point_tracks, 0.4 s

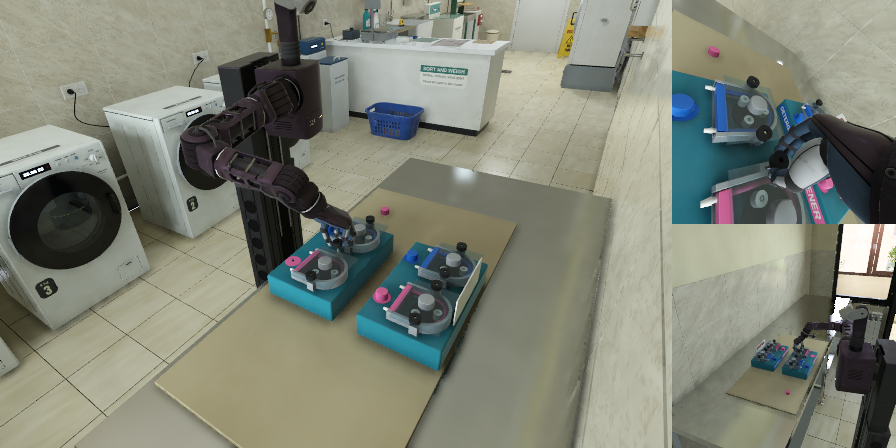R 4 43 958, 4 84 54, 98 -14 15, 18, tips 12 23 104, 20 54 105, 5 54 105, -9 36 47, -18 35 43. Base. Camera 691, -5 -84 -55
0: (334.5, 197.4, 0.893)
1: (328.9, 241.9, 0.956)
2: (344.3, 239.6, 0.961)
3: (0.012, 0.023, 0.104)
4: (0.020, 0.054, 0.105)
5: (0.005, 0.054, 0.105)
6: (-0.009, 0.036, 0.047)
7: (-0.018, 0.035, 0.043)
base: (0.000, 0.000, 0.000)

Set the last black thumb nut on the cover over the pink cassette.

0: (334.5, 200.7, 0.898)
1: (332.0, 244.3, 0.961)
2: (341.1, 242.9, 0.964)
3: (0.014, 0.033, 0.101)
4: (0.019, 0.049, 0.104)
5: (0.005, 0.049, 0.103)
6: (-0.009, 0.037, 0.046)
